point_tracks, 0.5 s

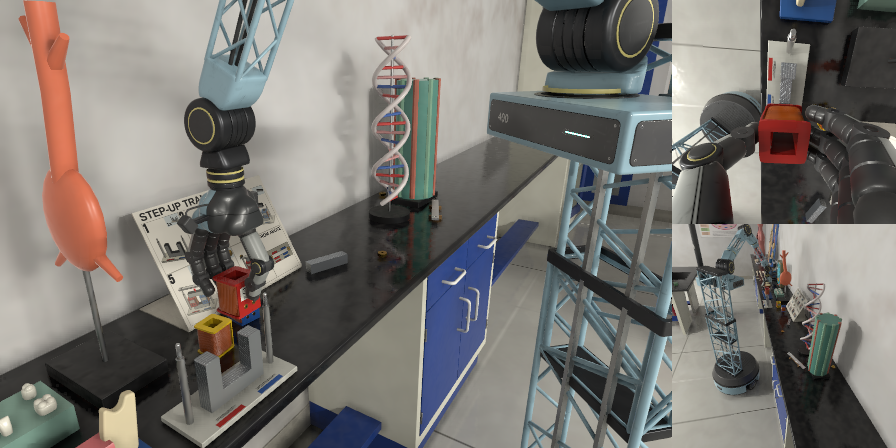R -176 103 819, 1 94 33, -83 -17 52, 52, tips 0 -39 175, 30 36 178, 0 37 178, -30 36 178. Base. Camera 594, -2 -94 -34
0: (228.7, 217.1, 0.779)
1: (250.0, 286.8, 0.800)
2: (220.4, 277.0, 0.838)
3: (0.000, -0.039, 0.175)
4: (0.030, 0.036, 0.178)
5: (0.000, 0.037, 0.178)
6: (-0.030, 0.036, 0.178)
base: (0.000, 0.000, 0.000)

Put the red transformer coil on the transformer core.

0: (193.2, 257.0, 0.731)
1: (213.2, 328.9, 0.756)
2: (190.1, 318.7, 0.786)
3: (0.000, -0.015, 0.169)
4: (0.030, 0.023, 0.175)
5: (0.000, 0.023, 0.175)
6: (-0.030, 0.023, 0.175)
